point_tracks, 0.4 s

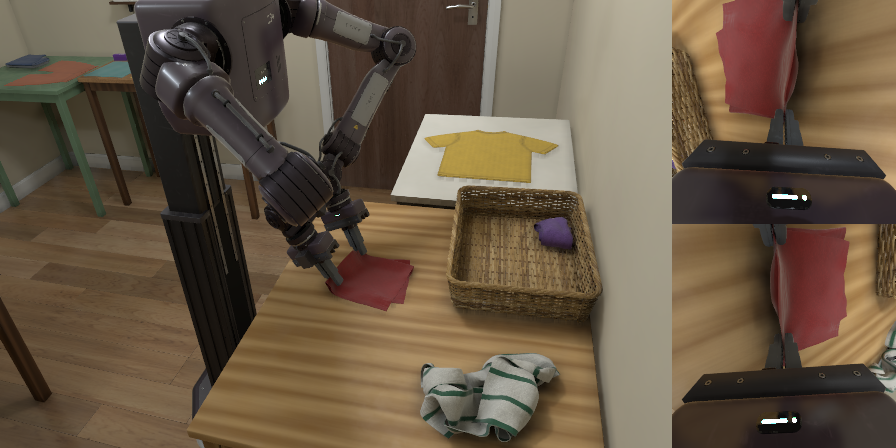R -1 129 1264, 55 76 36, 73 -22 -65, 3. L 60 65 1354, 41 89 17, -73 22 64, 3. Base. Camera 820, -8 -84 -54
0: (305.4, 240.2, 1.221)
1: (331.1, 279.5, 1.272)
2: (338.3, 278.0, 1.257)
10: (339.4, 205.8, 1.333)
11: (355.9, 250.0, 1.361)
12: (362.8, 248.3, 1.346)
base: (0.000, 0.000, 0.000)

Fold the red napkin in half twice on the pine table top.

0: (305.4, 240.3, 1.221)
1: (327.9, 280.3, 1.279)
2: (341.6, 277.4, 1.250)
10: (338.9, 206.1, 1.334)
11: (352.6, 251.1, 1.368)
12: (365.9, 247.7, 1.340)
